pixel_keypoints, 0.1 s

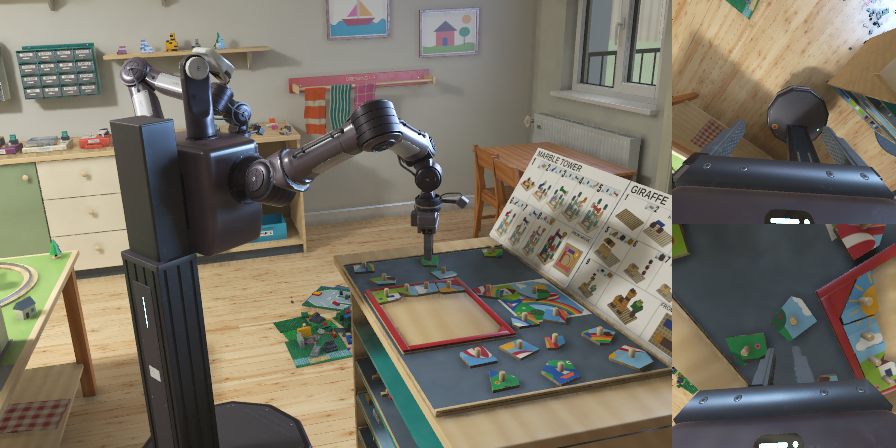R 244 76 1635, 5 95 31, -22 31 -92, 24. L -278 -124 1858, 4 95 32, 74 18 -64, 110. Base. Camera 667, -4 -95 -32

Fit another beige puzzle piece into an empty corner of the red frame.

R592470526593528525591537526 L404378500421442500394433500 B500500500
